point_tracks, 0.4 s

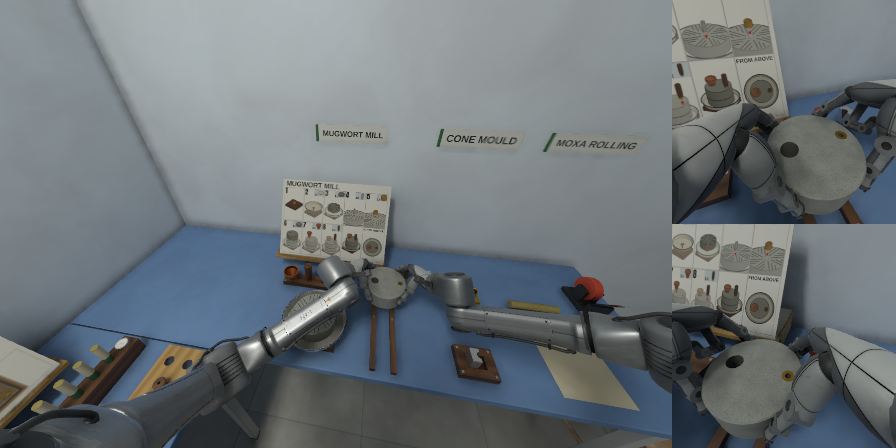R 214 219 786, -51 62 60, 17 -61 78, 104, tips 9 -11 132, 23 115 134, 5 105 135, -11 45 64. L 130 211 797, 52 72 45, -16 61 -78, 104, tips 9 10 132, 23 -115 133, 5 -105 135, -11 -44 64. Base. Camera 716, 0 -81 -59
0: (421.3, 268.4, 0.714)
1: (396.6, 300.9, 0.738)
2: (395.3, 271.7, 0.834)
3: (0.009, -0.011, 0.132)
4: (0.023, 0.115, 0.134)
5: (0.005, 0.105, 0.135)
6: (-0.011, 0.045, 0.064)
10: (355.3, 260.5, 0.743)
11: (371.0, 297.3, 0.749)
12: (372.2, 268.9, 0.845)
13: (0.009, 0.010, 0.132)
14: (0.023, -0.115, 0.133)
15: (0.005, -0.105, 0.135)
16: (-0.011, -0.044, 0.064)
base: (0.000, 0.000, 0.000)

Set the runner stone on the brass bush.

0: (417.0, 254.1, 0.664)
1: (390.4, 287.3, 0.694)
2: (389.6, 261.1, 0.778)
3: (0.011, 0.033, 0.133)
4: (0.025, 0.092, 0.139)
5: (0.006, 0.086, 0.135)
6: (-0.011, 0.046, 0.061)
10: (352.5, 246.9, 0.690)
11: (369.8, 284.4, 0.702)
12: (371.1, 258.9, 0.786)
13: (0.012, -0.033, 0.133)
14: (0.024, -0.092, 0.138)
15: (0.006, -0.087, 0.134)
16: (-0.011, -0.045, 0.061)
